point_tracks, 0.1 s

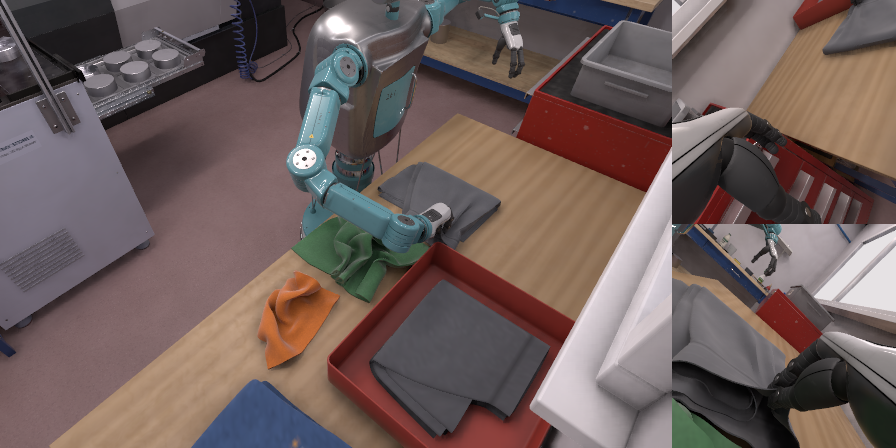R 274 12 1100, 36 39 85, 69 -72 4, 0, tips 15 42 126, 23 51 126, 5 50 127. L 570 -532 1420, -1 67 74, -36 -69 63, 83, tips 15 3 125, 21 -96 126, 4 -96 125. Base. Camera 867, 0 -68 -74
0: (431.8, 208.4, 0.998)
1: (436.4, 230.1, 1.100)
2: (441.6, 224.7, 1.101)
3: (0.015, 0.042, 0.126)
4: (0.023, 0.051, 0.126)
5: (0.005, 0.050, 0.127)
10: (514.1, 30.5, 1.331)
11: (493.6, 59.6, 1.452)
12: (512.3, 73.5, 1.388)
13: (0.015, 0.003, 0.125)
14: (0.021, -0.096, 0.126)
15: (0.004, -0.096, 0.125)
base: (0.000, 0.000, 0.000)

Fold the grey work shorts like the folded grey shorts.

0: (432.0, 208.2, 0.998)
1: (436.5, 229.9, 1.100)
2: (441.8, 224.4, 1.100)
3: (0.019, 0.076, 0.109)
4: (0.018, 0.028, 0.114)
5: (0.005, 0.036, 0.119)
10: (514.1, 30.6, 1.331)
11: (493.7, 59.7, 1.452)
12: (512.2, 73.4, 1.388)
